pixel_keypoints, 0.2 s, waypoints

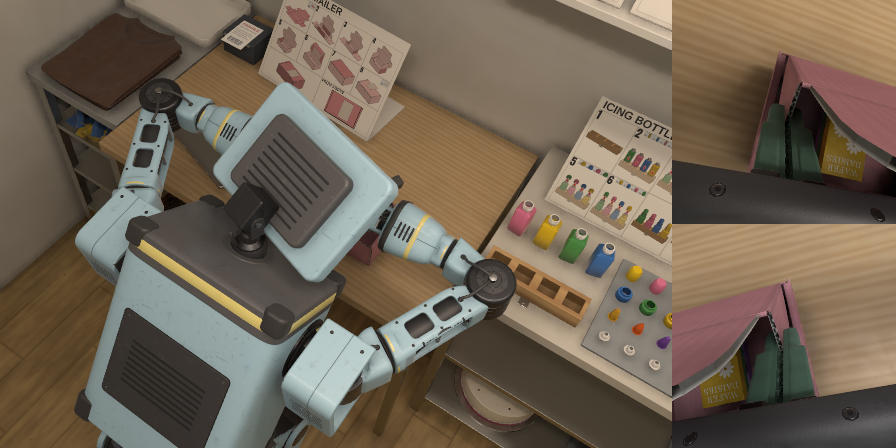R 113 -24 1617, 30 5 95, 81 52 -28, 2. L -63 -124 1675, 28 6 96, 86 44 -27, 2. Base. Camera 1445, 7 -58 -81

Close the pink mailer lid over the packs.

R526505515541494510547499511 L453439516476437513471432512 B500500500
